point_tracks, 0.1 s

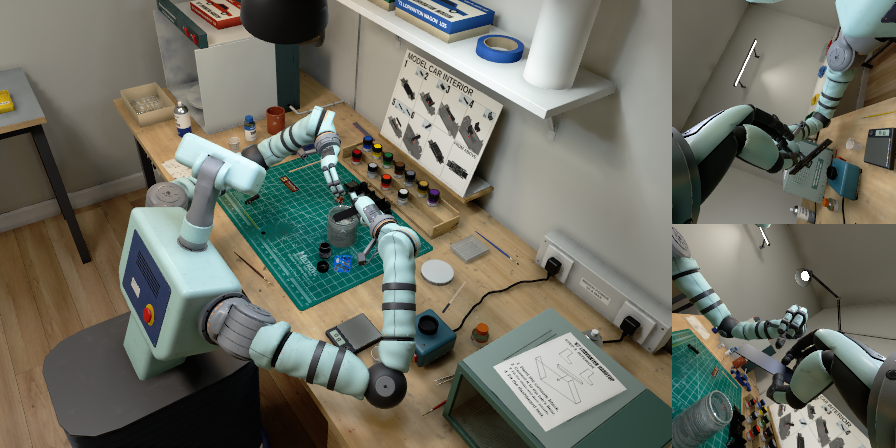R 50 -35 1336, -22 0 98, -37 -92 -9, 8, tips 15 24 90, 15 53 92, 5 37 56. L 11 -78 1329, 40 91 10, 10 -15 98, 17, tips 12 -25 104, 20 -54 105, 6 -54 105. Base. Camera 1889, 3 -75 -66
0: (369.3, 207.2, 1.219)
1: (357.6, 213.9, 1.337)
2: (353.3, 203.2, 1.335)
3: (0.015, 0.024, 0.090)
4: (0.015, 0.053, 0.092)
5: (0.005, 0.037, 0.056)
10: (319.4, 145.1, 1.316)
11: (340.1, 190.2, 1.347)
12: (338.7, 191.7, 1.311)
13: (0.012, -0.025, 0.104)
14: (0.020, -0.054, 0.105)
15: (0.006, -0.054, 0.105)
base: (0.000, 0.000, 0.000)

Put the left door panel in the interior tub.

0: (369.2, 207.2, 1.219)
1: (357.3, 213.2, 1.337)
2: (353.5, 203.8, 1.335)
3: (0.015, 0.026, 0.089)
4: (0.015, 0.049, 0.091)
5: (0.005, 0.036, 0.056)
10: (319.1, 147.1, 1.318)
11: (339.7, 192.1, 1.348)
12: (338.2, 193.6, 1.312)
13: (0.012, -0.025, 0.105)
